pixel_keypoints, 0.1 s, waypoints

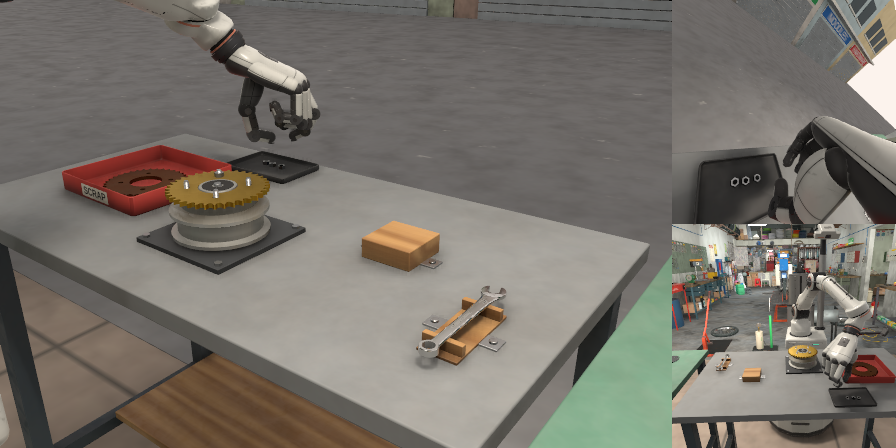R -100 -152 1248, 6 92 38, 98 -12 14, 11, tips 25 44 155, 25 89 156, 9 62 105, -14 57 94, -31 56 85. Base. Camera 409, -1 -92 -39

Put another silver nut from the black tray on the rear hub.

R439297504439393506452390505t500500500i500500500m500499499r500500500l500500500 B500500499
